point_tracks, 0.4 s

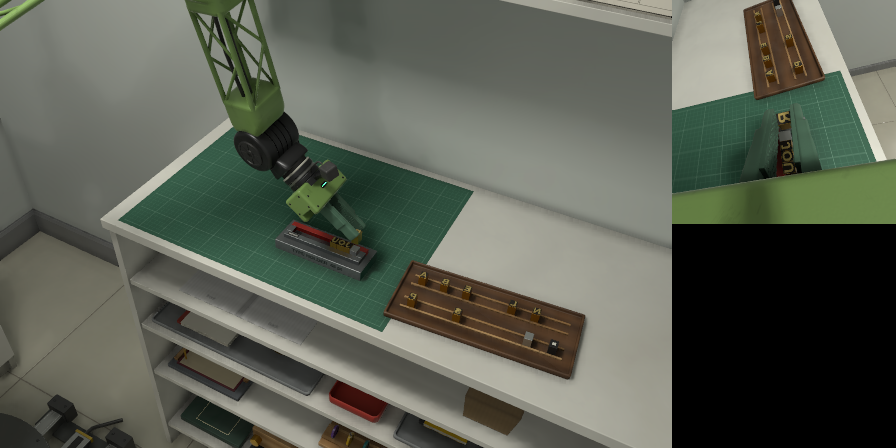R 44 19 1247, 69 71 13, -47 58 -67, 16. Base. Camera 924, 1 -76 -65
0: (313.1, 186.7, 1.231)
1: (363.3, 228.0, 1.259)
2: (354.6, 239.5, 1.235)
base: (0.000, 0.000, 0.000)

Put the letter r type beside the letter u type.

0: (287.2, 179.2, 1.272)
1: (334.1, 222.3, 1.292)
2: (328.9, 228.3, 1.279)
